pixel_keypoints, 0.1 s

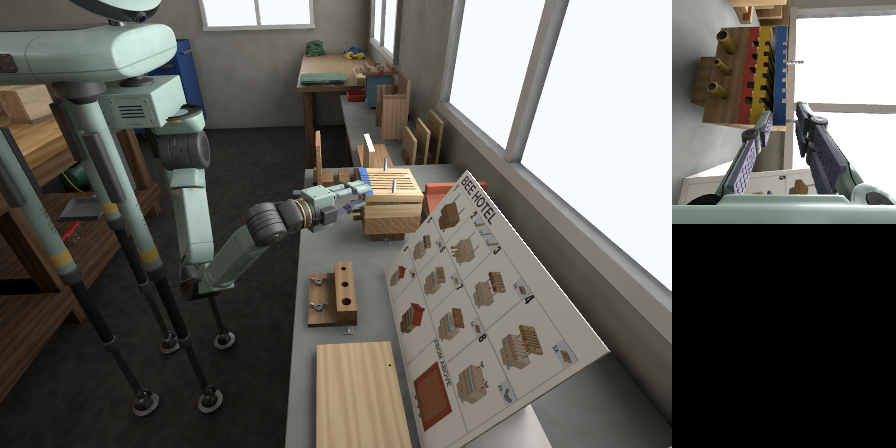R 54 -67 818, 79 -28 54, 5 -85 -52, 31. Base. Camera 568, -2 -83 -56

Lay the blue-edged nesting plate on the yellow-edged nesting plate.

R475459497514462506519431502 B500500500
